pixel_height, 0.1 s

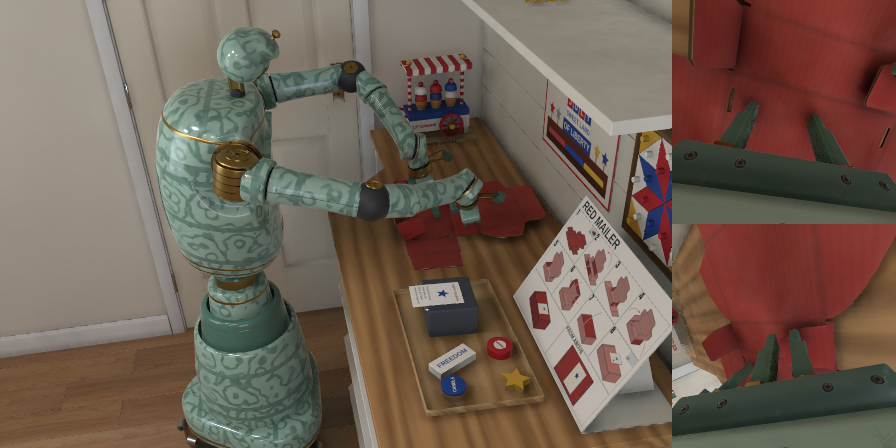R 288 1031 1649, 17 78 60, 11 59 -80, 15. L 202 1055 1745, 28 96 2, 8 0 -100, 61. Base. Camera 1072, -4 53 85, 100 8 0

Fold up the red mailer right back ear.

R478212055470471475485 L432210003500501502501 B500500500
